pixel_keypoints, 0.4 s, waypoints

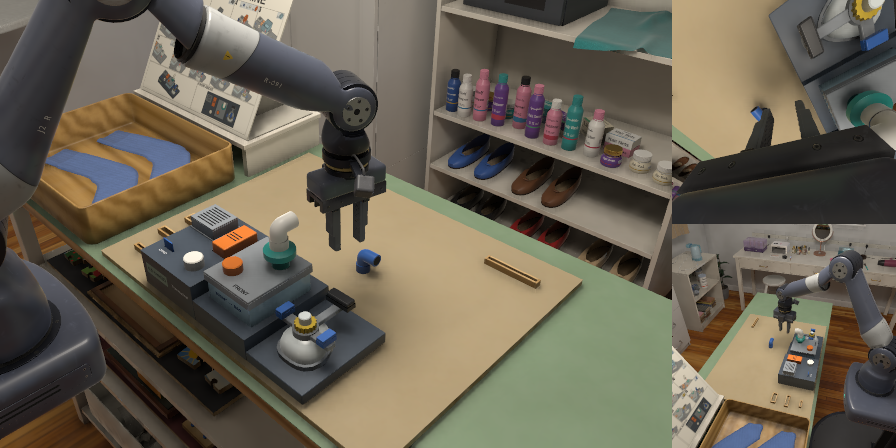R 17 20 1024, 1 84 55, -84 30 -44, 34. Base. Camera 716, -2 -83 -56

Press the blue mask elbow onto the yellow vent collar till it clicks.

R528421585537505583516525577 B500500500
